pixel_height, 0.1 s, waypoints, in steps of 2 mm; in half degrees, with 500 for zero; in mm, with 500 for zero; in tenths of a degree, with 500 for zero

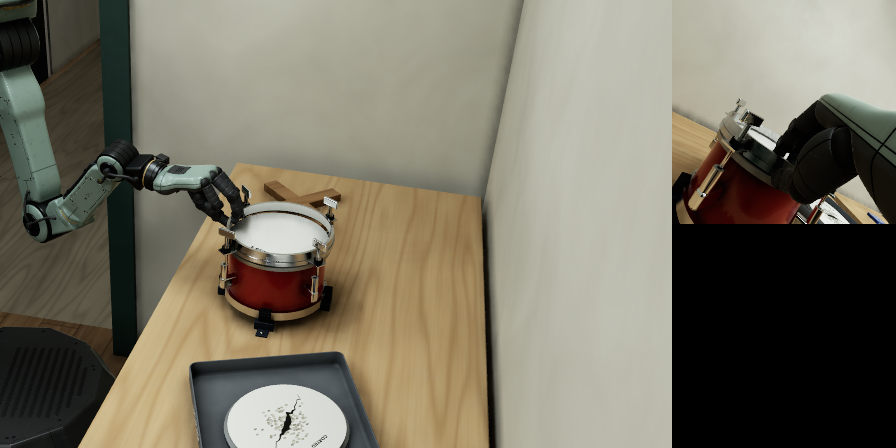R -136 880 1569, 67 72 -19, 66 -69 -28, 9, tips 17 42 147, 29 70 150, 6 70 149, -14 52 67. Base. Camera 1848, 5 49 87, 100 -9 0

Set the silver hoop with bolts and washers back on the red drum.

R231216484499500498491t504526490i498483493m501483490r500500500 B499500499
